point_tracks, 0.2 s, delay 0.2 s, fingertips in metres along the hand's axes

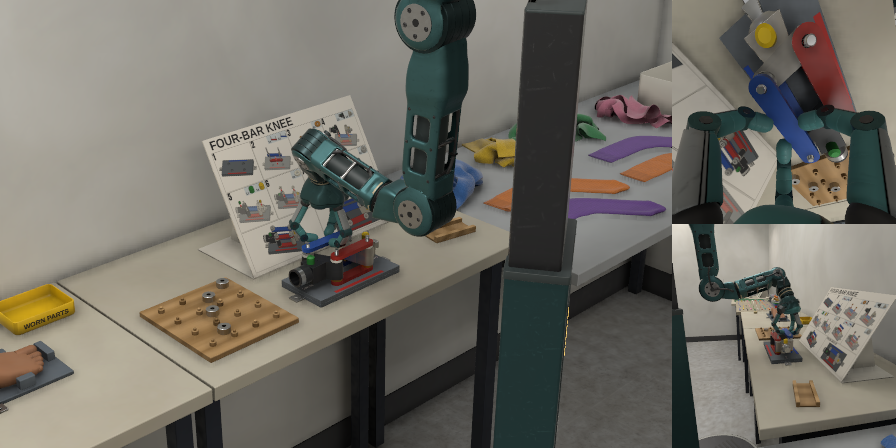R -23 37 2219, -1 89 45, -33 42 -85, 30, tips 0 -22 136, 23 13 136, -18 11 135. Base. Camera 1052, -1 -91 -42
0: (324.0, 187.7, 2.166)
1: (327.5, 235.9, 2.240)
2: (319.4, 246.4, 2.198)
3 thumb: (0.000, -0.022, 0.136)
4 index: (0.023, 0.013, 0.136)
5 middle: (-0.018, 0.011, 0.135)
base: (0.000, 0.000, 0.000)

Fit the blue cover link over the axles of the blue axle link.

0: (324.1, 190.9, 2.169)
1: (326.4, 240.5, 2.237)
2: (320.8, 247.8, 2.208)
3 thumb: (0.000, -0.021, 0.135)
4 index: (0.017, 0.010, 0.134)
5 middle: (-0.016, 0.009, 0.134)
